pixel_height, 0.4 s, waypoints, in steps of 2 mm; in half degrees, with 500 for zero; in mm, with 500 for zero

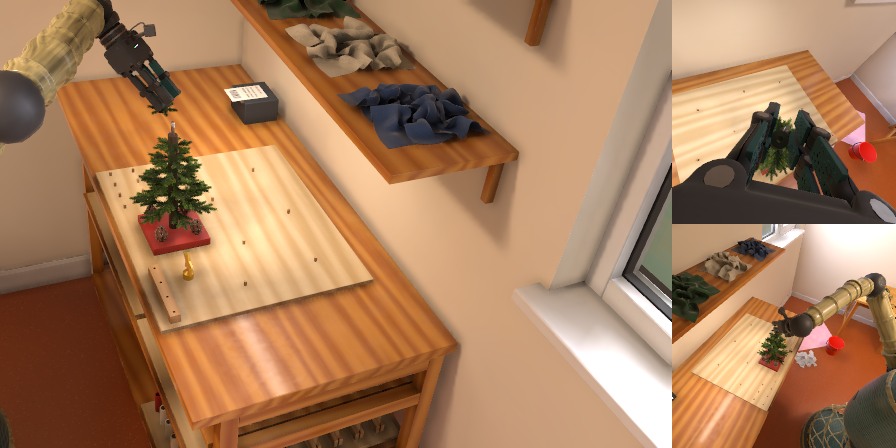R -276 882 1553, 68 71 -19, -27 0 -96, 23. Camera 2084, 7 61 79, 99 -12 0

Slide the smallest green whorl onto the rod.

R169099600500500500477
